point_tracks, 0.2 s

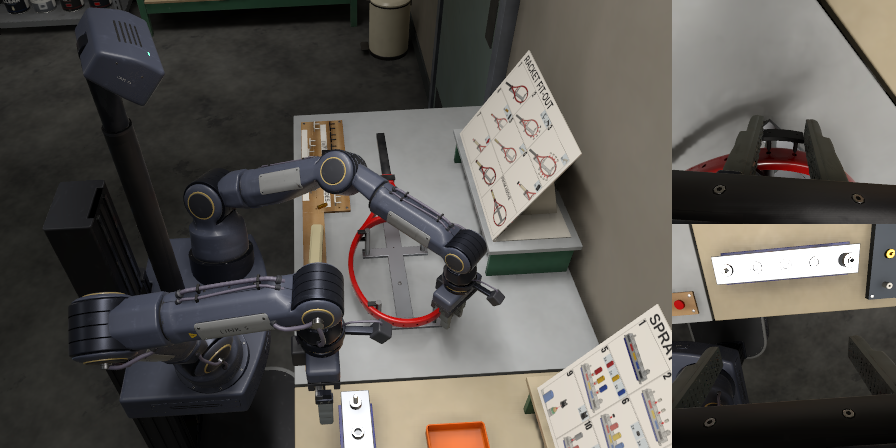R -18 251 992, 2 70 72, 5 72 -70, 110. L 258 207 1397, 2 69 73, -71 52 -47, 35. Base. Camera 1231, -3 -70 -72
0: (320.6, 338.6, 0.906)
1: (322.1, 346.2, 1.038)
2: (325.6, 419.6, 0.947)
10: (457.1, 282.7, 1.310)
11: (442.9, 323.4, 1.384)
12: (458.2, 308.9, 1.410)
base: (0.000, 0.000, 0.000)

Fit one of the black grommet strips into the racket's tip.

0: (320.5, 338.4, 0.906)
1: (322.0, 346.1, 1.038)
2: (325.5, 419.4, 0.947)
10: (455.0, 281.0, 1.312)
11: (445.7, 317.2, 1.394)
12: (451.5, 311.7, 1.404)
